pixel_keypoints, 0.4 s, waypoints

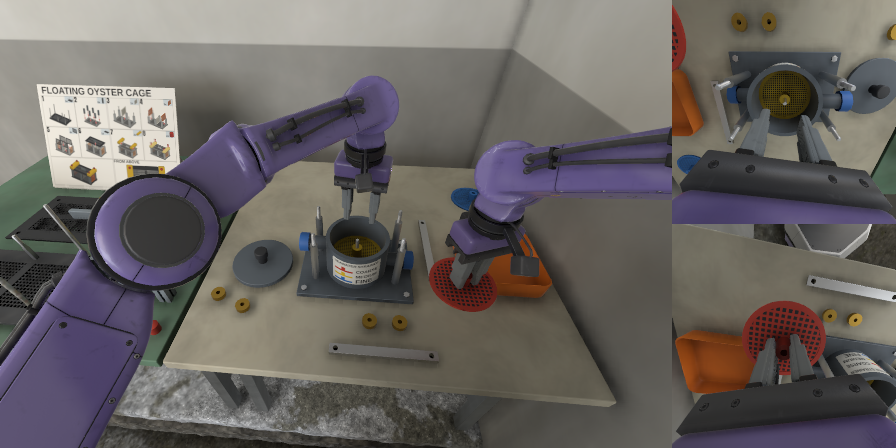R 226 92 526, -1 74 67, -96 17 -20, 20. L 48 -22 595, 0 74 68, -97 -18 19, 40. Base. Camera 556, 0 -74 -68

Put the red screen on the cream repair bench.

R639565618624622597614626605 L527403500509478500538486500 B500500500
